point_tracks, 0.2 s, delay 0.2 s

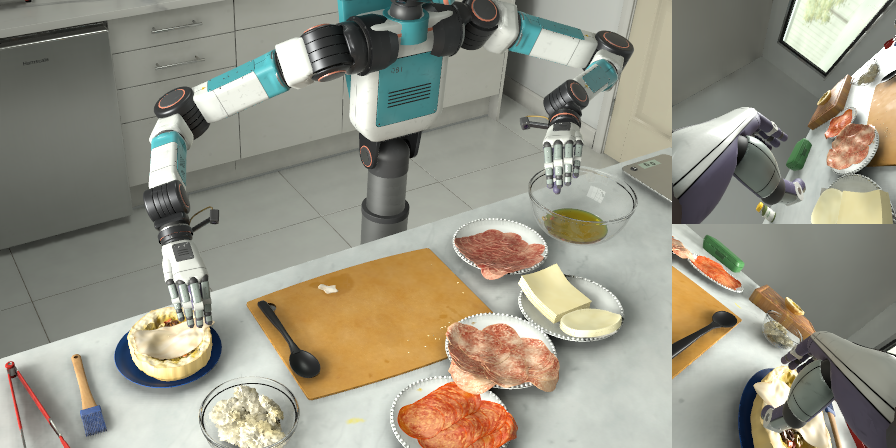R -255 164 1654, 9 94 31, 35 26 -90, 66, tips 15 7 122, 21 88 123, 4 88 123, -12 89 119, -28 89 104. L 437 -79 1752, -1 100 -10, 33 10 94, 60, tips 15 -10 122, 21 -85 123, 4 -85 123, -12 -85 119, -27 -86 105. Camera 1158, 2 -83 -56
0: (190.3, 250.6, 1.616)
1: (194.7, 302.3, 1.692)
2: (204.5, 318.5, 1.616)
3: (0.015, 0.007, 0.122)
4: (0.021, 0.088, 0.123)
5: (0.004, 0.088, 0.123)
6: (-0.012, 0.089, 0.119)
7: (-0.028, 0.089, 0.104)
10: (553.5, 124.2, 1.764)
11: (556.0, 186.1, 1.790)
12: (552.2, 180.6, 1.715)
13: (0.015, -0.010, 0.122)
14: (0.021, -0.085, 0.123)
15: (0.004, -0.085, 0.123)
16: (-0.012, -0.085, 0.119)
17: (-0.027, -0.086, 0.105)

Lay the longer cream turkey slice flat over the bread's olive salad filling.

0: (193.2, 238.9, 1.600)
1: (196.6, 290.3, 1.679)
2: (206.9, 307.5, 1.603)
10: (553.5, 124.3, 1.764)
11: (556.0, 186.2, 1.790)
12: (552.2, 180.7, 1.715)
16: (-0.012, -0.086, 0.119)
